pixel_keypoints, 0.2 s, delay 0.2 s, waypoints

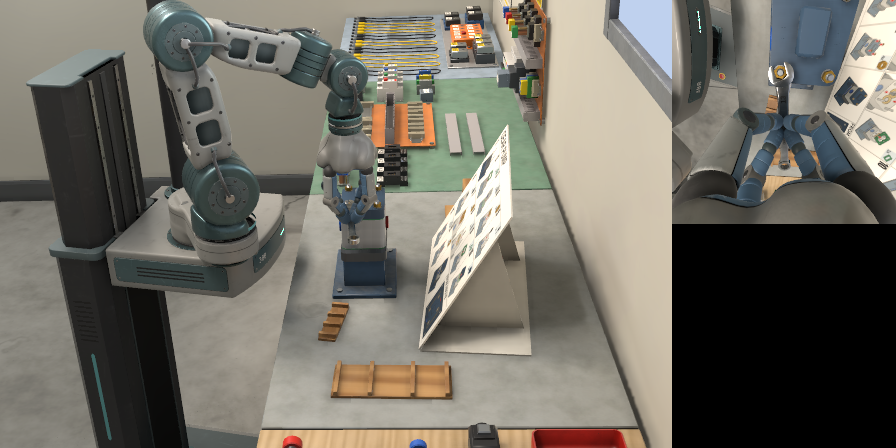R 26 -22 1663, 6 90 44, 73 26 -63, 8, tips 0 -15 158, 12 0 159, 0 13 158, -13 0 158. Base. Camera 1713, -5 -90 -44

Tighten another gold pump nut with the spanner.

R507390499506479498514484501t500514492i475500485m500478486r524500486 B500500501
